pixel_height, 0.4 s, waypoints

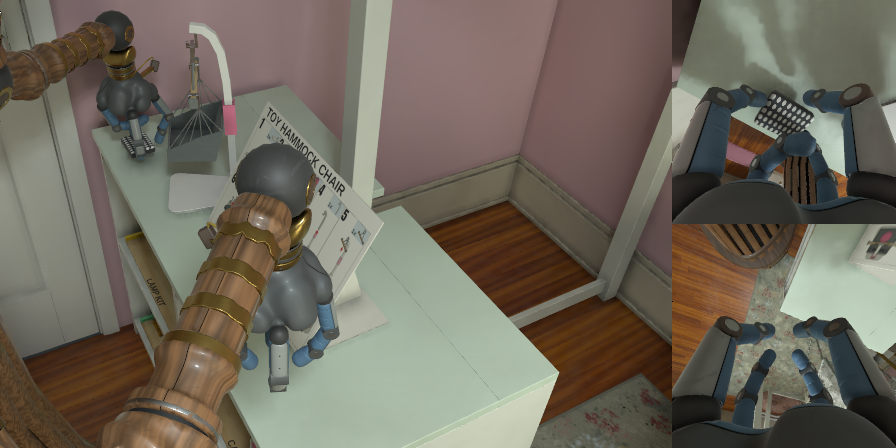R -42 745 606, -1 100 0, 99 1 13, 43, tips 0 -31 178, 31 0 179, 0 31 179, -31 0 179. L -419 991 1432, 4 100 3, 94 -5 35, 4, tips 0 50 179, 46 0 179, 0 26 113, -46 0 179. Base. Camera 1038, 3 65 76, 100 -5 0

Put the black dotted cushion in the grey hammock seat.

R274356292500500500499t500500500i500500500m500499500r501500500 L138150022499500501499t500500500i491500497m500500500r509501497 B500500500
